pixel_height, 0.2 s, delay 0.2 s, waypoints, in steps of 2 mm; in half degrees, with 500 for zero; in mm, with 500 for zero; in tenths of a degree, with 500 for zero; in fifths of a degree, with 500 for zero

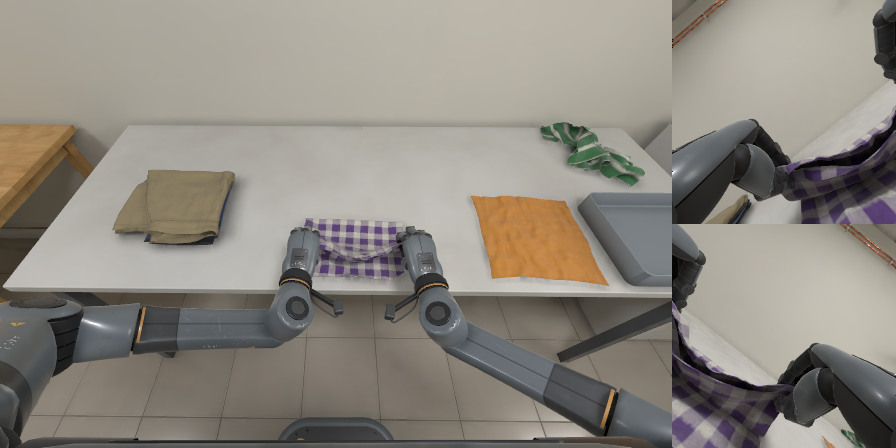R 161 585 399, -5 70 71, -5 -71 70, 0, tips 17 40 122, 24 56 124, 6 56 123, -13 51 121. L -55 583 409, 4 70 71, -5 71 -70, 0, tips 15 -37 124, 24 -49 125, 6 -50 125, -13 -48 121. Base. Head 0 52. Camera 1464, 0 78 62, 100 0 0

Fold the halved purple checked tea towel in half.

R402246438500500500500t501510496i499492497m500498499r500501500 L312242438500500500500t503480493i499511495m500507496r499499500 B500500500 E499500
